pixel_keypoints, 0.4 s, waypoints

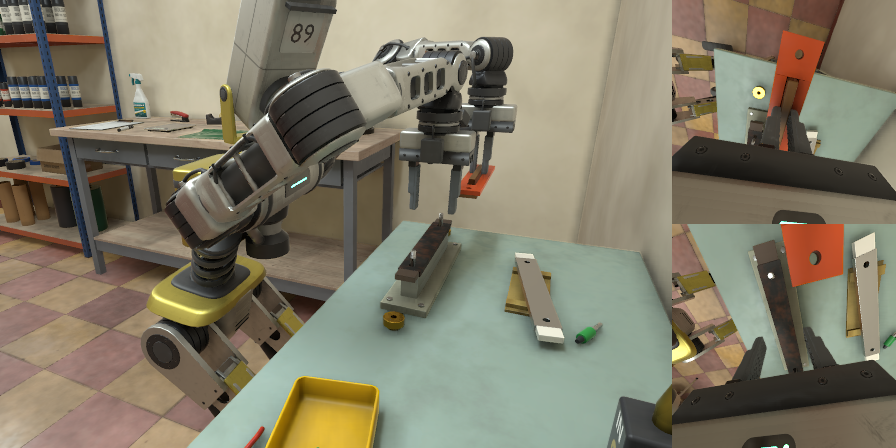R 162 -34 749, 0 94 33, 91 14 -40, 53. L 284 -113 889, 1 94 34, 91 14 -40, 11. Base. Camera 1197, -1 -94 -34

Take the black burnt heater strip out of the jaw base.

R597415529573513528614522529 L647320501647414503636413499 B500500500
